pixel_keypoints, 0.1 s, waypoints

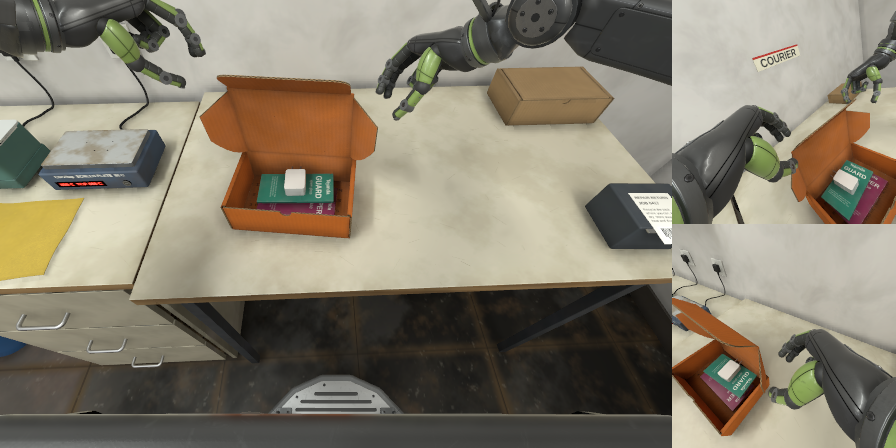R 93 -206 496, -51 59 63, -22 -80 57, 50, tips 14 14 124, 24 79 125, 6 79 125, -10 40 66, -21 39 60. L -218 -231 432, 53 30 80, -42 91 -6, 36, tips 15 -21 124, 24 -72 126, 6 -72 126, -10 -40 66, -21 -39 59. Base. Head 0 55. Camera 514, 0 -57 -82

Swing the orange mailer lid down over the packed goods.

R601197522564326512546297504t500500500i499500500m500500500r500500500l500500500 L242142536324290515350234527t500507500i500493500m500493500r500500500l501500500 B500500500 E499499
